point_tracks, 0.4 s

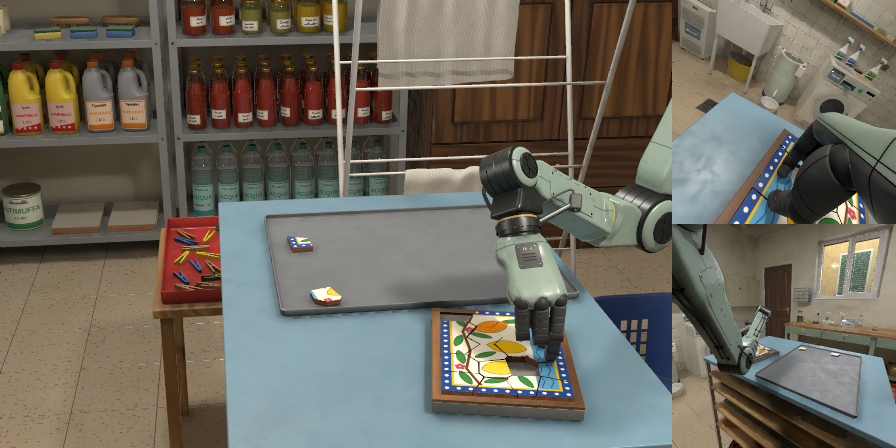R 310 178 1395, 12 91 39, 3 39 -92, 9, tips 19 36 149, 21 75 150, 8 53 81, -13 49 75. Base. Camera 758, 1 -92 -39
0: (542.3, 271.0, 1.348)
1: (542.7, 338.9, 1.408)
2: (547.3, 348.7, 1.382)
3: (0.019, 0.036, 0.149)
4: (0.021, 0.075, 0.150)
5: (0.008, 0.053, 0.081)
6: (-0.013, 0.049, 0.075)
base: (0.000, 0.000, 0.000)

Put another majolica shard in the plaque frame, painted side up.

0: (542.6, 267.4, 1.346)
1: (542.9, 335.5, 1.406)
2: (547.7, 345.4, 1.379)
3: (0.019, 0.037, 0.149)
4: (0.020, 0.077, 0.150)
5: (0.007, 0.052, 0.088)
6: (-0.013, 0.049, 0.080)
